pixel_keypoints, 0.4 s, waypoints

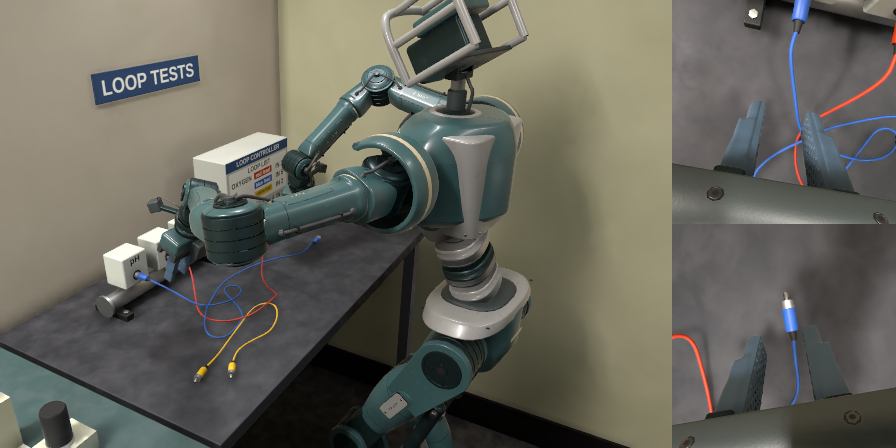R -69 -8 1571, 14 68 72, 92 18 -34, 30. L -336 100 1199, -38 74 56, 49 -35 79, 30. Base. Camera 1524, 2 -91 -42

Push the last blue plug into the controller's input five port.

R466453500466497500482502499 L354507500 B500500500
